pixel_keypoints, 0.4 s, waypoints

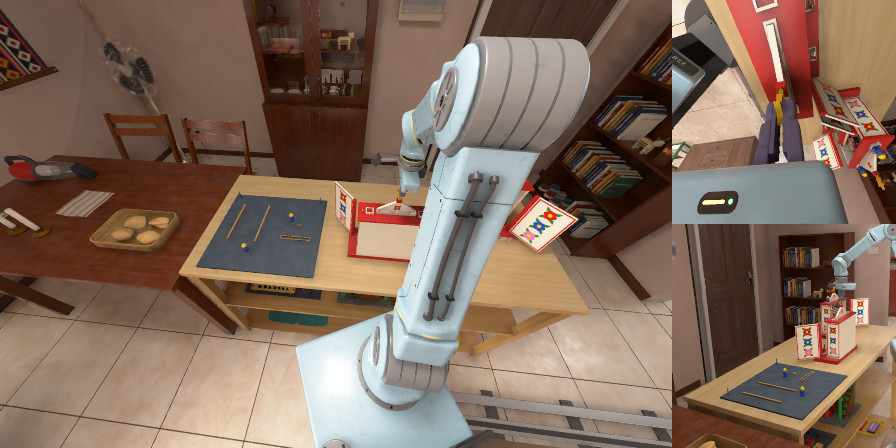R 200 -101 670, 0 65 76, 12 -75 65, 5. Base. Head -19 49. Camera 770, 0 -65 -76

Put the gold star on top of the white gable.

R575398509565453511565448503 B500500500
